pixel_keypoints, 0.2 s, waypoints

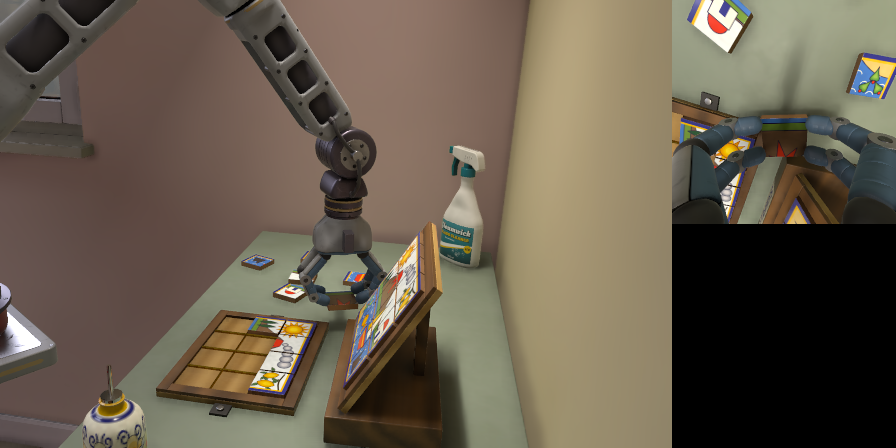R 7 126 988, -3 95 32, 98 -3 19, 42, tips 18 -29 131, 18 29 130, -18 29 130, -18 -28 130. Base. Camera 1242, 4 -95 -31

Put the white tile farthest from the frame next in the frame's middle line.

R480518469466627462490618477t500508497i500489496m500489496r500508497 B500500500
